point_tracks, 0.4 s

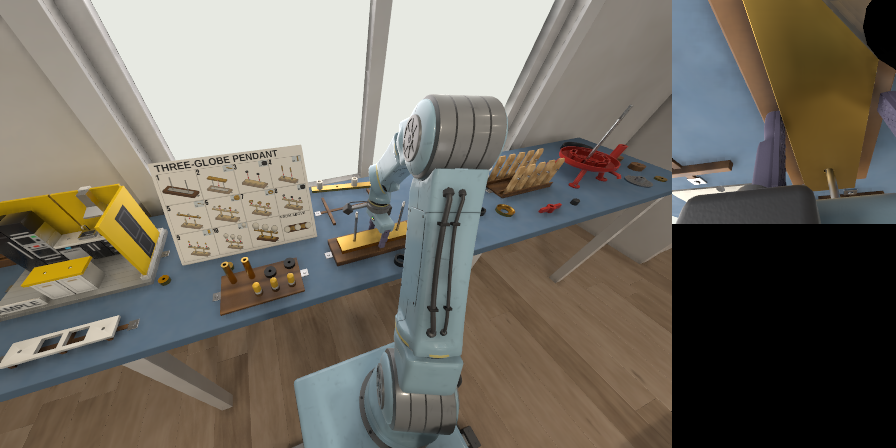R 120 15 748, -6 73 68, 31 66 -68, 65. Base. Camera 1430, 0 -72 -69
0: (378.4, 198.3, 0.666)
1: (366.1, 219.1, 0.777)
2: (377.0, 236.6, 0.719)
base: (0.000, 0.000, 0.000)

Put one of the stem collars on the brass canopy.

0: (377.9, 197.4, 0.669)
1: (366.0, 218.4, 0.780)
2: (376.8, 235.7, 0.721)
